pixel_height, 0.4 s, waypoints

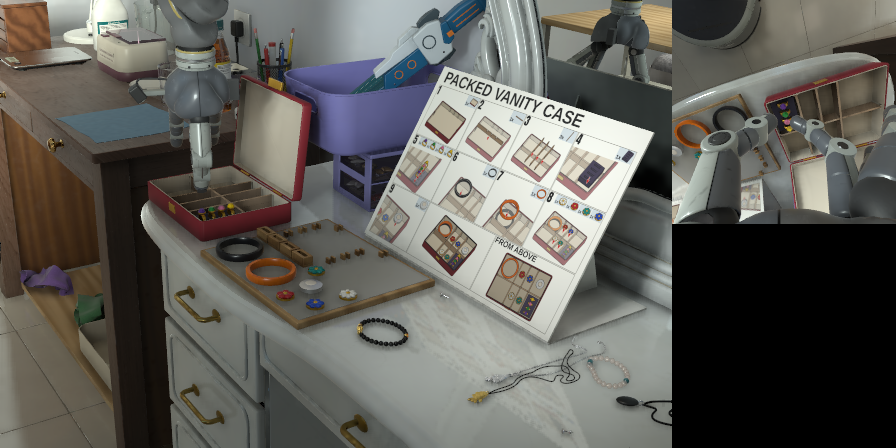R -209 506 1406, -1 100 4, -21 -4 98, 16, tips 0 -21 176, 30 124 157, 0 19 178, -30 124 157. Camera 613, 1 39 92, 100 -2 0

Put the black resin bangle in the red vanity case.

R199172107500500500605t500438504i500499501m500559503r500500501
